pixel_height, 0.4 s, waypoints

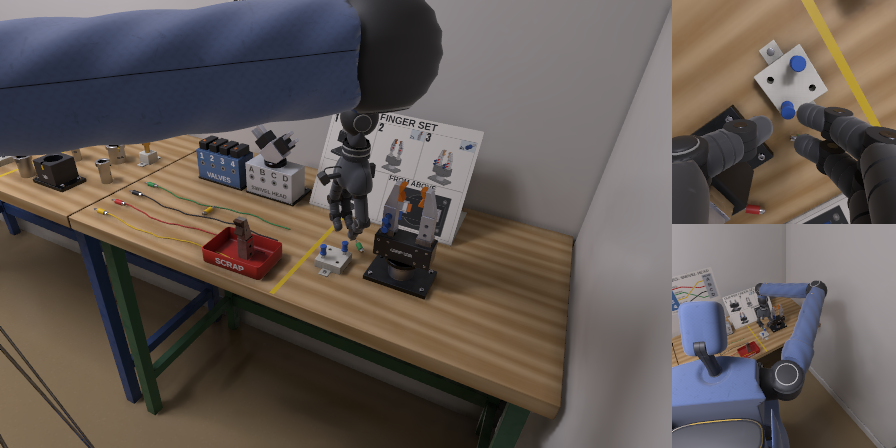R 57 568 880, -2 100 2, -44 -3 90, 20, tips 0 -22 177, 15 20 178, -15 21 178. Base. Camera 673, 3 54 84, 100 -5 0

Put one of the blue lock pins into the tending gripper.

R346242058501500499501t500500500i500500500m500500500
